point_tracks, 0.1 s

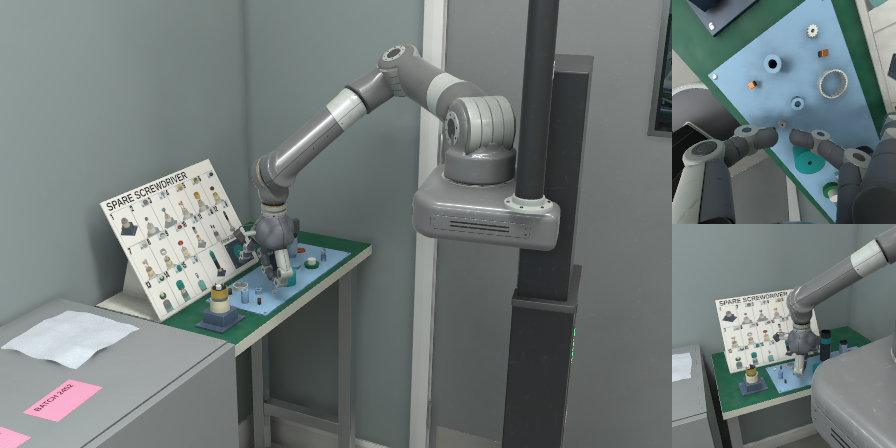R -151 138 2179, -2 93 38, -46 -35 82, 13, tips 0 -19 158, 30 125 157, 0 17 160, -30 124 157. Base. Camera 899, 0 -94 -34
0: (272.8, 234.2, 2.134)
1: (275.6, 282.4, 2.166)
2: (270.2, 277.1, 2.192)
3: (0.000, -0.019, 0.158)
4: (0.030, 0.125, 0.157)
5: (0.000, 0.017, 0.160)
6: (-0.030, 0.124, 0.157)
base: (0.000, 0.000, 0.000)

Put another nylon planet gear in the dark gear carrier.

0: (273.3, 239.8, 2.138)
1: (276.1, 287.8, 2.171)
2: (270.7, 282.4, 2.197)
5: (0.000, 0.016, 0.160)
6: (-0.030, 0.124, 0.158)
